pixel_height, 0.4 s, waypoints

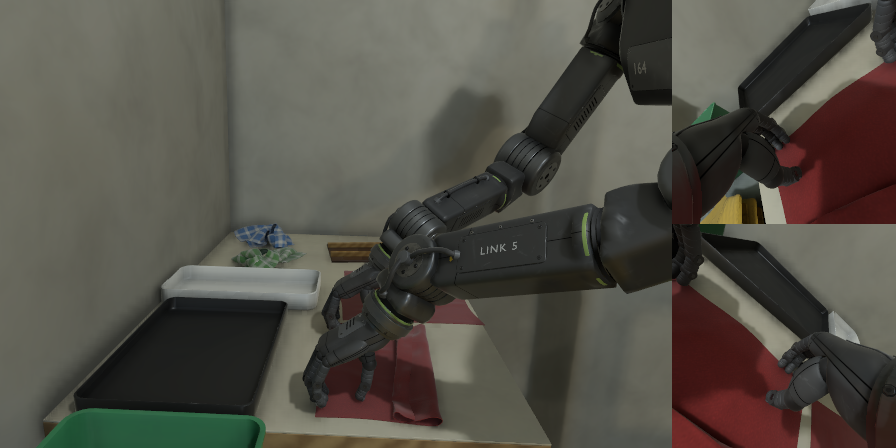R 33 359 739, -2 100 -3, -100 -2 7, 33, tips 12 16 105, 18 62 105, 3 62 105, -10 63 102, -23 65 92. L 16 358 562, 1 100 4, 100 -1 -7, 34, tips 12 -16 104, 18 -63 105, 3 -62 105, -10 -63 102, -23 -65 92. Base. Camera 373, 1 24 97, 100 -2 0

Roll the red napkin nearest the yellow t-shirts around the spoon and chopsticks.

R350332011500500500499t500500500i500500500m500500500r500500500l500499500 L341393010500500500499t500499500i500500500m500500500r500500500l500500500 B500500500
